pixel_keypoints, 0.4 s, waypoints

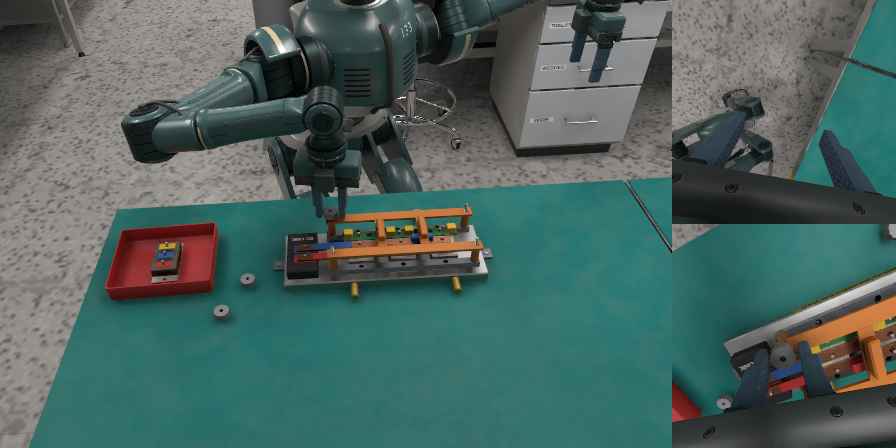R -9 -25 1057, 5 74 67, 99 6 -14, 31. L 508 -322 1183, 2 75 66, 11 65 -75, 80. Base. Camera 780, -4 -74 -67

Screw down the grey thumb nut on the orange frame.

R490398500484489484503467516 L763176501 B500500500
